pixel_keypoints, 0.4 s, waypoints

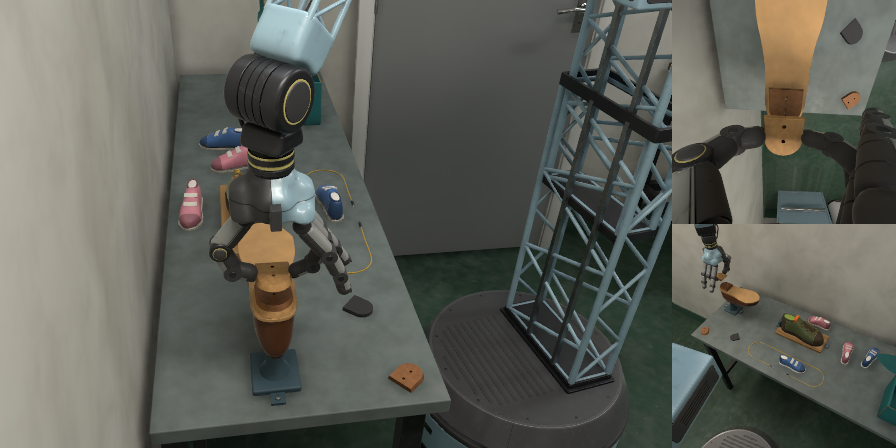R -90 74 924, -4 83 56, 99 -6 16, 43, tips 0 -35 158, 30 108 170, 0 31 160, -30 98 175. Camera 818, 4 -83 -56

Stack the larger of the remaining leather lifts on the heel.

R435481498420587499453583497t500508496i500500500m500491497r500497501
